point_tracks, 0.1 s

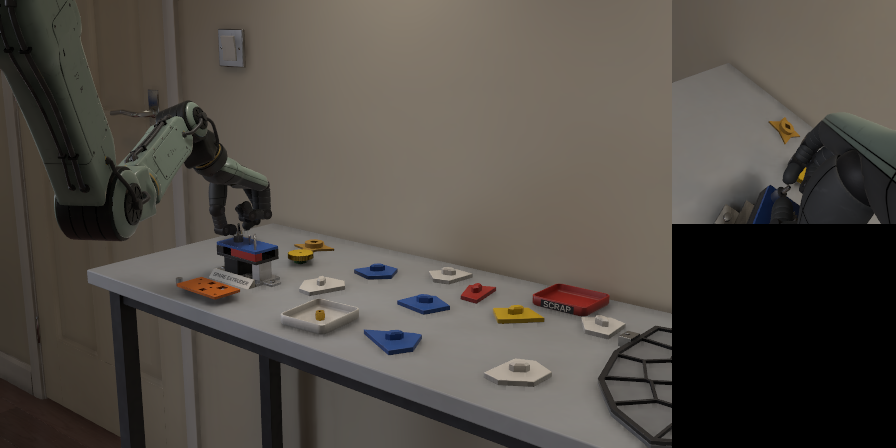R -178 18 1700, 6 96 29, 68 -25 69, 8, tips 22 37 128, 23 76 131, 8 52 90, -13 49 80. Camera 499, -1 -97 -24
0: (234.1, 170.6, 1.666)
1: (234.5, 234.7, 1.691)
2: (245.6, 230.9, 1.710)
3: (0.022, 0.037, 0.128)
4: (0.023, 0.076, 0.131)
5: (0.008, 0.052, 0.090)
6: (-0.013, 0.049, 0.080)

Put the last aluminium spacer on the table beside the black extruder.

0: (234.2, 175.5, 1.668)
1: (234.6, 239.4, 1.693)
2: (245.8, 235.5, 1.712)
3: (0.022, 0.037, 0.129)
5: (0.008, 0.053, 0.090)
6: (-0.013, 0.049, 0.079)
